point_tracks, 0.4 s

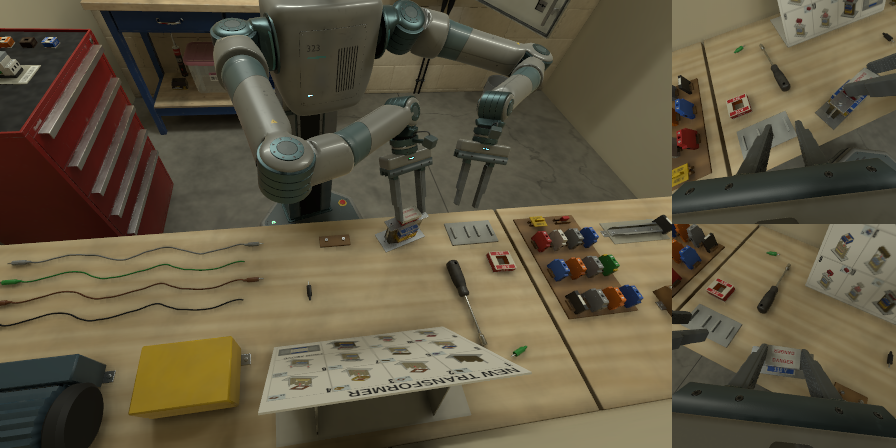R 202 -33 839, 18 89 42, -90 32 -30, 61. L 373 -63 885, -14 93 34, -99 -16 3, 42. Base. Camera 775, 6 -57 -82
0: (405.5, 168.2, 0.789)
1: (421.5, 206.2, 0.852)
2: (396.9, 215.6, 0.827)
10: (478.1, 158.8, 0.844)
11: (454.9, 199.1, 0.886)
12: (476.5, 202.6, 0.884)
base: (0.000, 0.000, 0.000)

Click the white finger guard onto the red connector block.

0: (406.4, 168.5, 0.788)
1: (420.0, 207.2, 0.850)
2: (399.1, 215.1, 0.829)
10: (478.7, 159.6, 0.844)
11: (455.3, 199.8, 0.886)
12: (477.0, 203.3, 0.884)
base: (0.000, 0.000, 0.001)
